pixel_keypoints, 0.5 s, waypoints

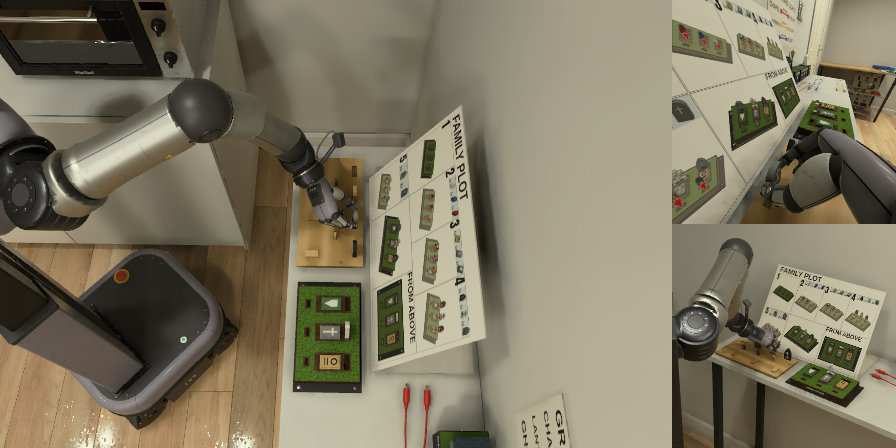R 36 -14 1138, 67 33 66, -1 90 -43, 12, tips 13 21 104, 12 55 105, 5 36 57, -8 34 51. Base. Camera 1065, 0 -44 -90

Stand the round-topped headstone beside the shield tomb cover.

R475514410512537425512552430t501512497i502490497m500500497r500500497 B500500501
